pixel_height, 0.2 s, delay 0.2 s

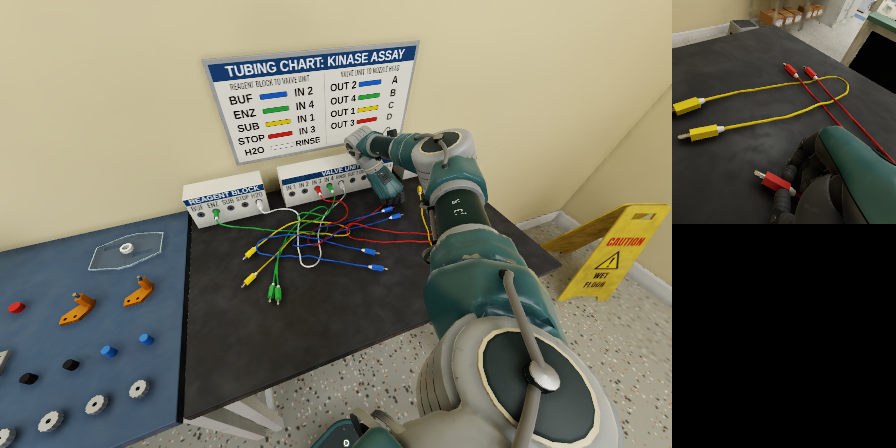R 182 532 612, 21 95 23, 58 6 -81, 1, tips 18 35 106, 18 57 108, 7 45 64, -10 43 56, -22 42 51. Base. Head -41 46. Camera 533, 0 72 69, 100 0 0

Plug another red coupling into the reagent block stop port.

R379191054507484503499t502511495i502489494m500501499r500501499l500500500 B500500500
